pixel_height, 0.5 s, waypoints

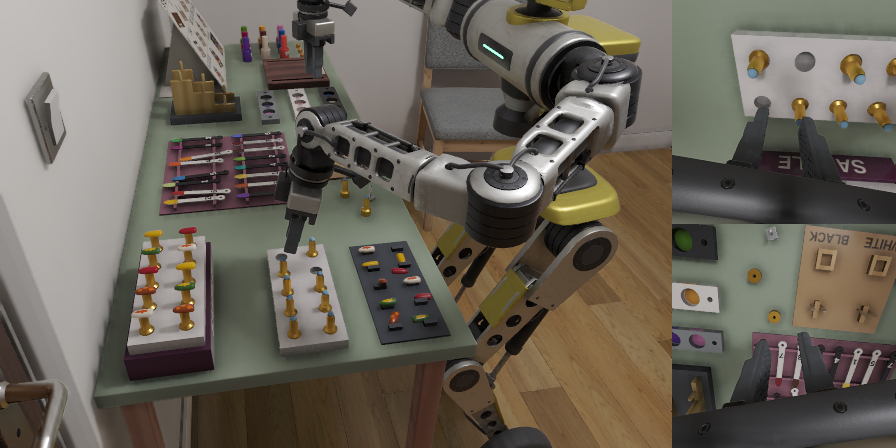R -48 454 1263, -1 100 0, 49 0 -87, 27. L -68 558 755, -24 97 0, -1 0 -100, 30. Base. Camera 636, 0 57 82, 100 -1 0

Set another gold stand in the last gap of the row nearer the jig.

R313069182 L355189079500500475500 B500500500
